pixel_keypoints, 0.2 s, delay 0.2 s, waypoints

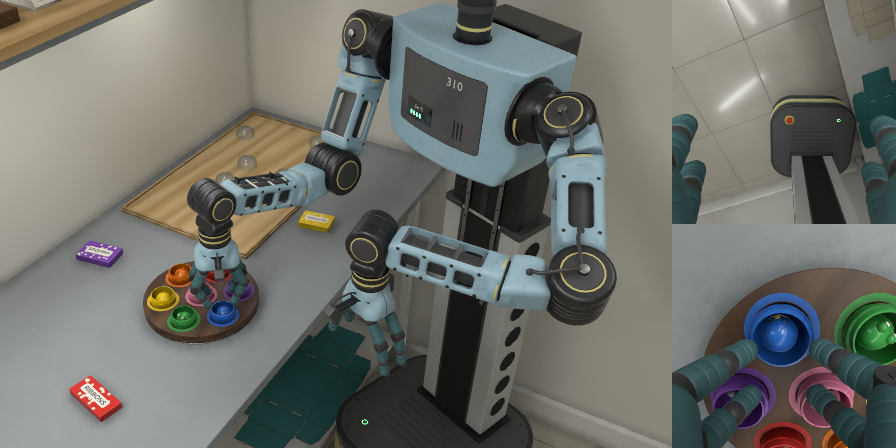R -227 137 1475, -2 80 59, -98 11 -19, 34, tips 18 -25 131, 19 25 131, -19 24 131, -19 -25 131. L 52 198 1276, -2 80 60, -64 -47 61, 112, tips 19 66 131, 19 -66 131, -19 -66 131, -19 66 131. Base. Camera 1051, 2 -80 -59

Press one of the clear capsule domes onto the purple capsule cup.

R384521513405589513370595511t500493500i500508500m500508500r500492500 L532593500505641500556706500 B500500500
